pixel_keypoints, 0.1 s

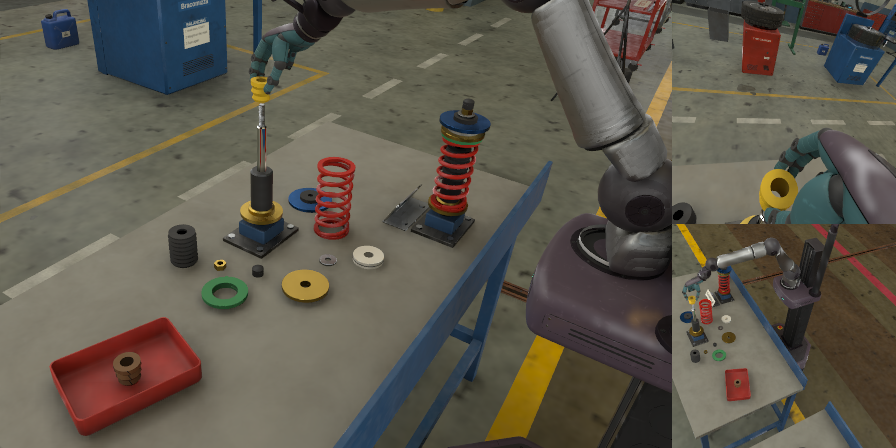R -142 -275 1131, -40 85 34, -48 -51 71, 34, tips 14 22 124, 24 72 125, 6 71 126, -10 43 56, -22 42 51. Base. Camera 1502, 7 -83 -55

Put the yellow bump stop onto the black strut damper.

R449207504431301509422291499t501514497i499493499m500494498r500500500l500500500 B500500500
